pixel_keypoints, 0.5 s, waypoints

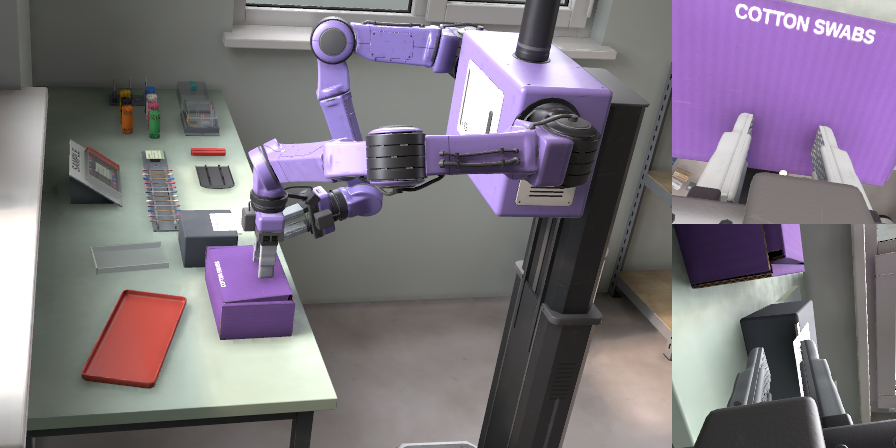R -126 7 1994, -90 33 -27, -14 -83 -54, 28. L -139 75 1820, -11 88 46, -24 -47 85, 50. Base. Camera 1011, 11 -88 -46

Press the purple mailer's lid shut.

R485474520434508514433480515 L432485505425556502430579507 B500500500
